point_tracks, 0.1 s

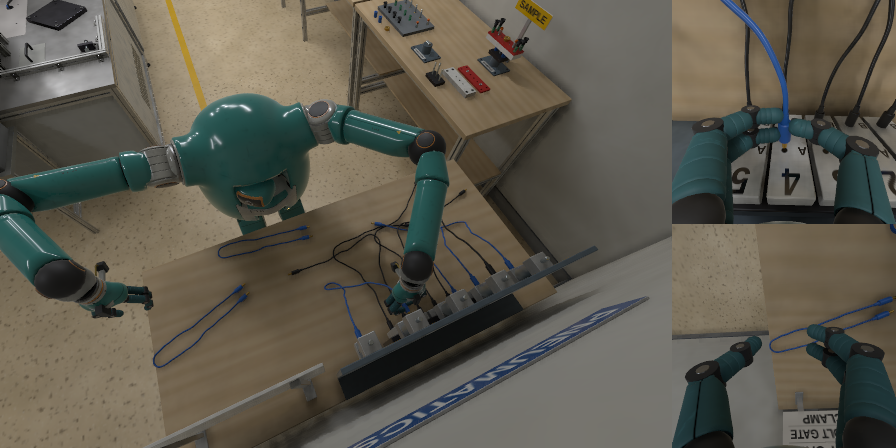R -524 216 778, -2 48 88, 92 -34 21, 50, tips 0 -34 146, 12 33 147, -12 33 147. L 197 238 880, 4 61 79, 93 -32 20, 6, tips 0 13 129, 12 -9 130, -12 -11 130. Base. Camera 974, 2 -47 -88
0: (100.1, 294.3, 0.673)
1: (116.6, 312.3, 0.771)
2: (145.2, 301.5, 0.786)
3: (0.000, -0.034, 0.146)
4: (0.012, 0.033, 0.147)
5: (-0.012, 0.033, 0.147)
10: (408.8, 286.5, 0.785)
11: (406.5, 303.2, 0.882)
12: (398.8, 306.5, 0.877)
13: (0.000, 0.013, 0.129)
14: (0.012, -0.009, 0.130)
15: (-0.012, -0.011, 0.130)
base: (0.000, 0.000, 0.000)

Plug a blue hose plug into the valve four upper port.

0: (100.1, 294.3, 0.673)
1: (116.5, 312.4, 0.771)
2: (145.4, 301.4, 0.786)
10: (410.2, 287.9, 0.782)
11: (406.9, 305.0, 0.879)
12: (400.7, 307.5, 0.875)
13: (0.000, 0.000, 0.120)
14: (0.012, 0.002, 0.124)
15: (-0.012, 0.002, 0.123)
